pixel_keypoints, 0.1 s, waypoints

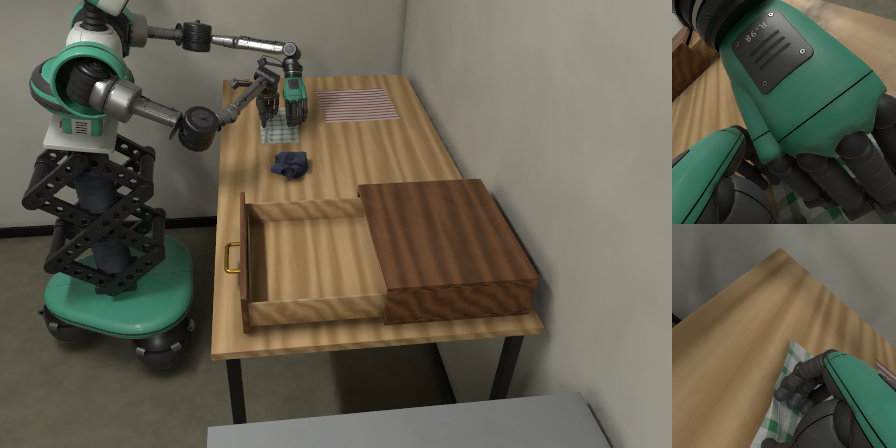R -244 -350 2069, -3 80 59, -13 -59 80, 37, tips 15 20 125, 21 73 126, 4 73 125, -12 74 122, -28 75 110. L -154 -354 2079, -2 80 60, -12 -59 80, 37, tips 15 -21 124, 21 -73 125, 4 -73 125, -13 -74 122, -28 -76 110. Base. Camera 967, 2 -81 -59

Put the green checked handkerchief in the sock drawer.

R426299504427354505427344501t500500500i500500500l500500500 L453298503453342503454353503t500501500i500501500m500500500r500501500l500500500 B500500500
